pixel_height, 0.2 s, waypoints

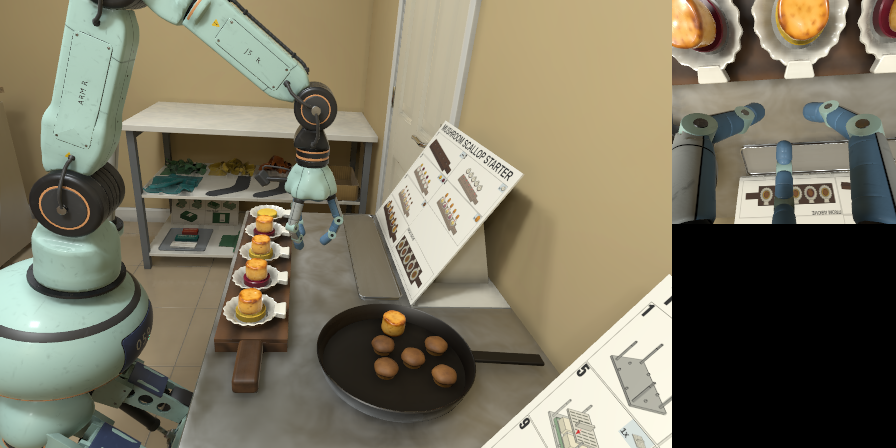R -29 380 761, -1 100 1, 49 0 87, 44, tips 0 -30 146, 26 15 147, -26 15 146. Base. Camera 466, 3 42 91, 100 -7 0

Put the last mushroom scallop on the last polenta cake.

R326249080499486499499t500500500i500500500m499499500 B500500500
